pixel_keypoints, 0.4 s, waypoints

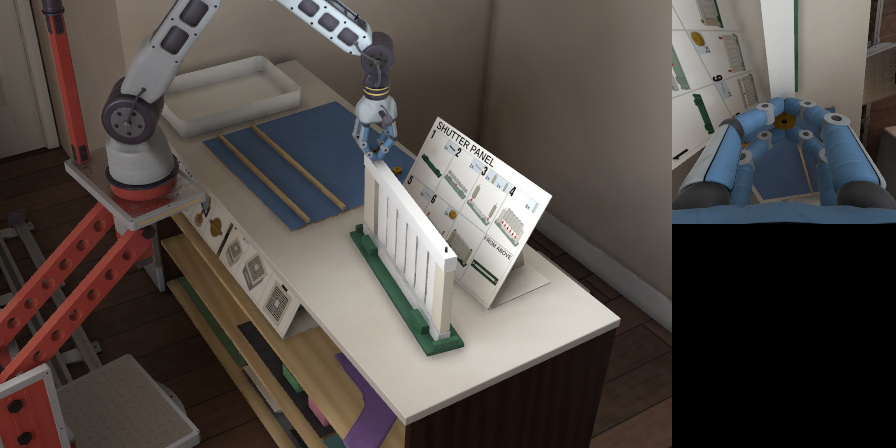R 92 -173 2181, 0 81 59, -95 19 -26, 0, tips 19 -5 146, 18 6 145, -18 7 145, -18 -5 145. Base. Camera 1404, 0 -81 -58

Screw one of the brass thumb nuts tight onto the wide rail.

R539322500542389499531390500t500511495i500486493m500486492r500513493 B500500500
